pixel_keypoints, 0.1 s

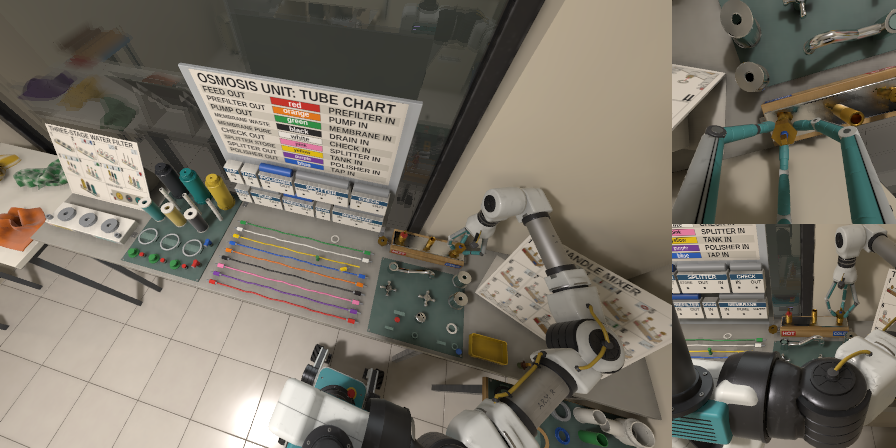R 448 84 977, 1 49 87, -48 -76 43, 31, tips 0 -21 199, 20 11 199, -19 11 199. Base. Camera 970, -1 -51 -86

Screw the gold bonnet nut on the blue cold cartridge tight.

R637510500625539503619527497t500505499i494497498m506496498 B500500500
